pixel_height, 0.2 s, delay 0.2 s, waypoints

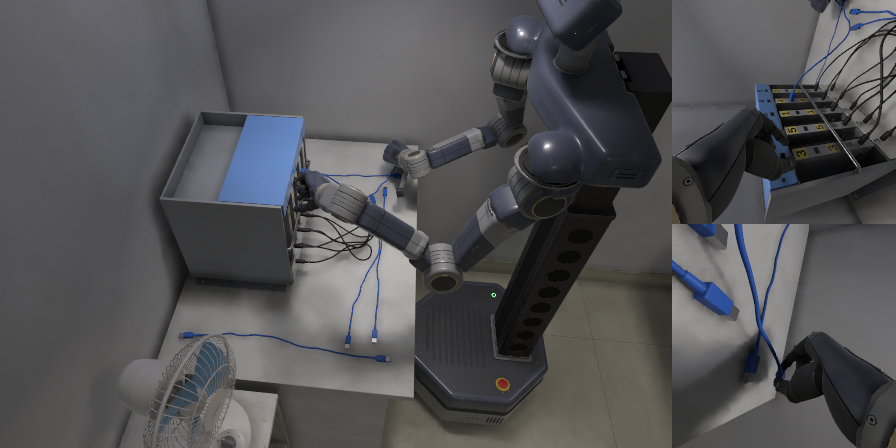R 198 1197 1278, 38 68 63, -85 -2 53, 2, tips 15 35 124, 16 59 125, 6 44 64, -10 41 57, -21 40 52. L -105 932 847, -69 71 15, -16 6 -99, 9, tips 15 -30 125, 15 -64 125, 7 -43 74, -10 -41 66, -21 -39 59. Base. Camera 1234, -1 77 64, 100 2 0

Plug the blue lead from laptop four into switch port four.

R400159036500500500499t502512496i501488496m500501499r499500499l500500500 L299202302499500501501t500501500i500500500m500500500r500500499l500499500 B500500500
